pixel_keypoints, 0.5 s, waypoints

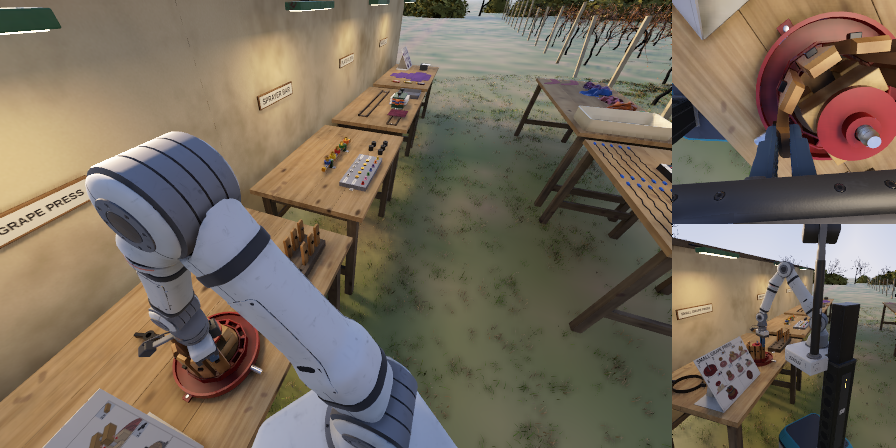R -321 337 658, 1 75 66, -61 -52 59, 11. Base. Camera 844, 0 -75 -67

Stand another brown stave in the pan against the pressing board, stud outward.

R361663515380704509376685517 B500500500
